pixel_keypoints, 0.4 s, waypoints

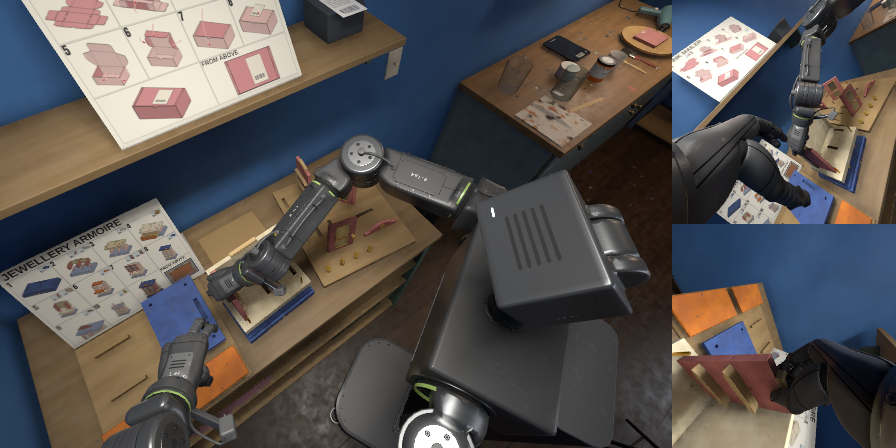R -279 154 819, -40 9 91, -76 52 -39, 7, tips 12 28 104, 22 47 105, 5 48 105, -8 35 48, -17 32 45. L -213 218 557, -6 34 94, 10 94 -33, 66, tips 13 0 105, 20 -79 105, 5 -78 105, -8 -34 55, -18 -33 50. Base. Camera 1069, 4 -53 -85

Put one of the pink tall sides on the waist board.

R392598501393586503381597499t500496500i500504500m500504500r500500500l501500500 L346696500372731502374654499t500501499i500501500m500500500r500500499l500500500 B500500500
